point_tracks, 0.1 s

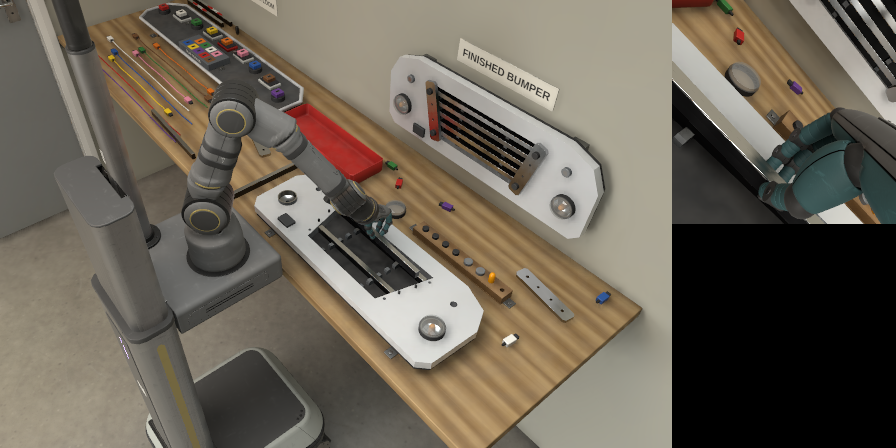R 100 22 1502, 0 71 70, 78 -45 44, 7, tips 13 28 104, 20 48 105, 5 47 105. Base. Camera 1162, 0 -71 -70
0: (377.9, 196.1, 1.417)
1: (371.5, 234.6, 1.496)
2: (379.8, 229.6, 1.508)
3: (0.013, 0.028, 0.104)
4: (0.020, 0.048, 0.105)
5: (0.005, 0.047, 0.105)
base: (0.000, 0.000, 0.000)

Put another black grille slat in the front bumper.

0: (377.7, 196.6, 1.418)
1: (372.3, 234.5, 1.498)
2: (378.4, 230.9, 1.507)
3: (0.014, 0.040, 0.100)
4: (0.019, 0.042, 0.103)
5: (0.004, 0.040, 0.102)
